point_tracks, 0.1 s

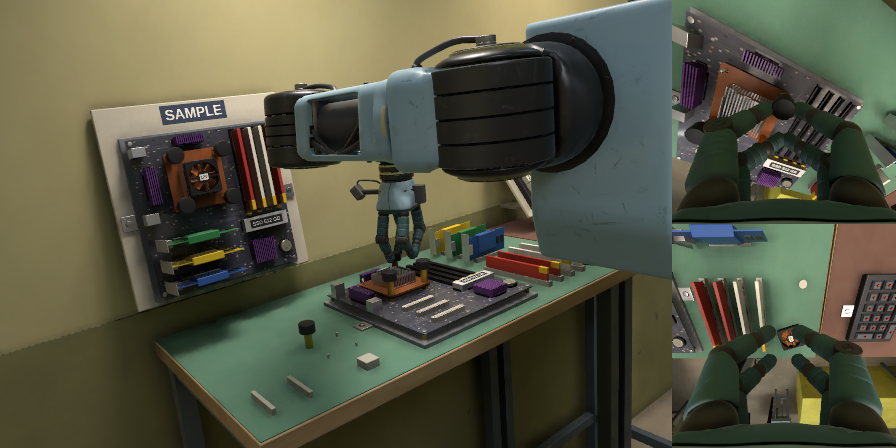R 428 -54 1041, 11 97 22, 81 -22 54, 16, tips 19 -16 131, 19 16 131, -19 16 131, -19 -17 131. L 121 51 980, 11 97 22, 49 -25 84, 17, tips 18 16 130, 19 -17 130, -19 -5 126, -19 5 126. Base. Camera 350, -11 -97 -22
0: (558.1, 131.4, 1.014)
1: (553.8, 196.5, 1.031)
2: (565.1, 193.0, 1.050)
3: (0.019, -0.016, 0.131)
4: (0.019, 0.016, 0.131)
5: (-0.019, 0.016, 0.131)
6: (-0.019, -0.017, 0.131)
10: (396.6, 185.9, 0.953)
11: (406.5, 248.7, 0.995)
12: (398.5, 254.8, 0.964)
13: (0.018, 0.016, 0.130)
14: (0.019, -0.017, 0.130)
15: (-0.019, -0.005, 0.126)
16: (-0.019, 0.005, 0.126)
base: (0.000, 0.000, 0.000)

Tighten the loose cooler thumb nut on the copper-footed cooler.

0: (558.0, 131.4, 1.014)
1: (553.8, 196.5, 1.031)
2: (565.0, 193.0, 1.050)
3: (0.018, -0.016, 0.131)
4: (0.019, 0.017, 0.131)
6: (-0.019, -0.016, 0.131)
10: (391.2, 186.4, 0.945)
11: (403.0, 251.5, 0.975)
12: (391.7, 254.0, 0.968)
13: (0.018, -0.013, 0.113)
14: (0.019, 0.027, 0.097)
15: (-0.019, 0.024, 0.103)
16: (-0.019, -0.024, 0.103)
